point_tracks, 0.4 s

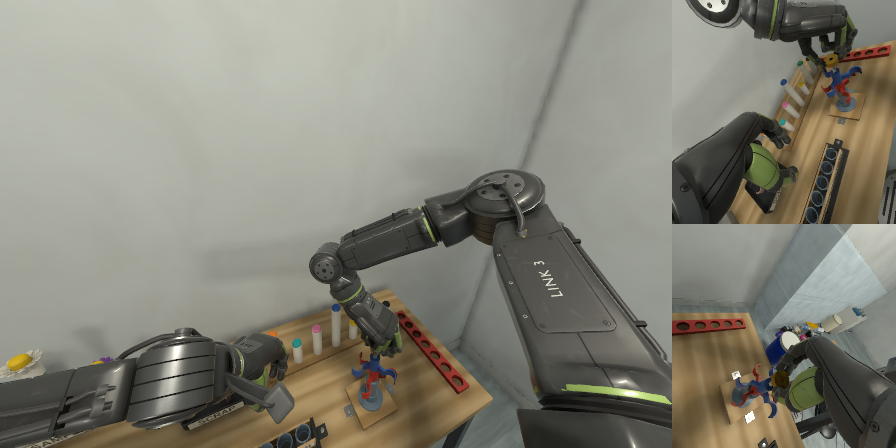R 90 263 492, 1 90 44, 89 19 -41, 22, tips 14 28 124, 23 64 124, 6 66 125, -10 43 56, -22 42 51. L -118 288 396, 0 90 43, -26 42 -87, 36, tips 15 -21 124, 24 -72 126, 7 -72 126, -10 -40 66, -22 -39 59. Base. Camera 670, 0 -90 -44
0: (379.9, 302.3, 0.439)
1: (366.9, 339.1, 0.500)
2: (385.2, 346.8, 0.483)
3: (0.014, 0.028, 0.124)
4: (0.023, 0.064, 0.124)
5: (0.006, 0.066, 0.125)
6: (-0.010, 0.043, 0.056)
7: (-0.022, 0.042, 0.051)
10: (258.5, 340.0, 0.344)
11: (259.7, 403.6, 0.372)
12: (276.2, 370.4, 0.420)
13: (0.015, -0.021, 0.124)
14: (0.024, -0.072, 0.126)
15: (0.007, -0.072, 0.126)
16: (-0.010, -0.040, 0.066)
17: (-0.022, -0.039, 0.059)
base: (0.000, 0.000, 0.000)

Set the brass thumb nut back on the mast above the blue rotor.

0: (379.3, 305.7, 0.444)
1: (369.4, 343.5, 0.501)
2: (381.1, 348.4, 0.490)
3: (0.016, 0.048, 0.118)
4: (0.022, 0.055, 0.121)
5: (0.006, 0.056, 0.121)
6: (-0.010, 0.042, 0.056)
7: (-0.021, 0.041, 0.051)
10: (258.5, 340.0, 0.344)
11: (259.8, 403.6, 0.371)
12: (276.2, 370.4, 0.420)
17: (-0.021, -0.039, 0.059)
